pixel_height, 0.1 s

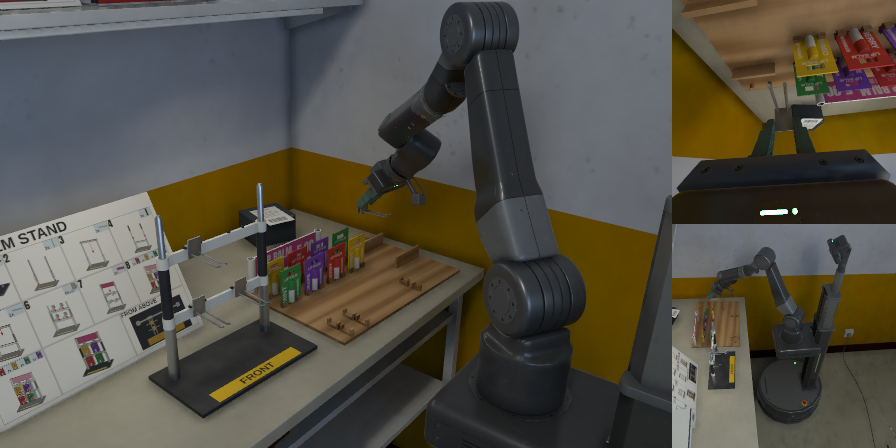R 81 540 1446, -48 74 47, -70 0 -72, 25. Base. Camera 708, 0 38 92, 100 -1 0

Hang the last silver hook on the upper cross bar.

R358195194497501497475 B500500500
